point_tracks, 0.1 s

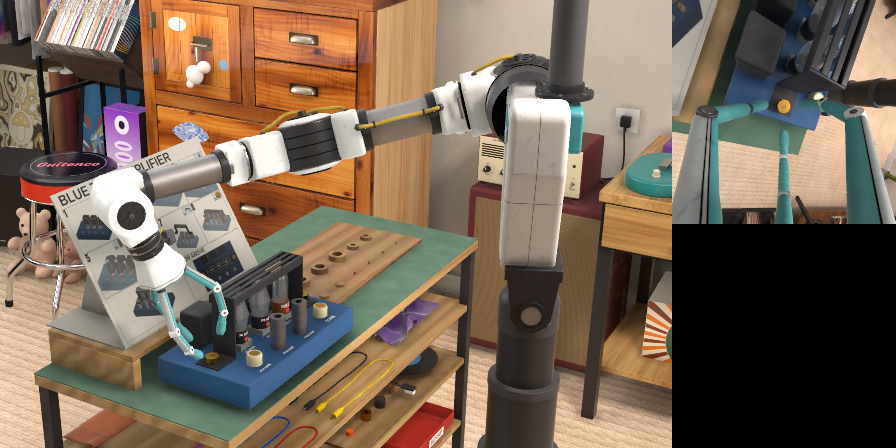R -233 200 1892, 36 77 52, 76 7 -65, 55, tips 0 -34 199, 29 17 200, -29 17 200. Base. Camera 992, 1 -93 -37
0: (170.3, 286.9, 1.830)
1: (186.4, 335.2, 1.916)
2: (215.6, 341.4, 1.868)
3: (0.000, -0.034, 0.199)
4: (0.029, 0.017, 0.200)
5: (-0.029, 0.017, 0.200)
base: (0.000, 0.000, 0.000)

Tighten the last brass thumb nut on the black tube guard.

0: (185.6, 257.2, 1.813)
1: (193.9, 310.5, 1.895)
2: (225.4, 317.7, 1.847)
3: (0.000, -0.035, 0.199)
4: (0.030, 0.017, 0.200)
5: (-0.031, 0.017, 0.200)
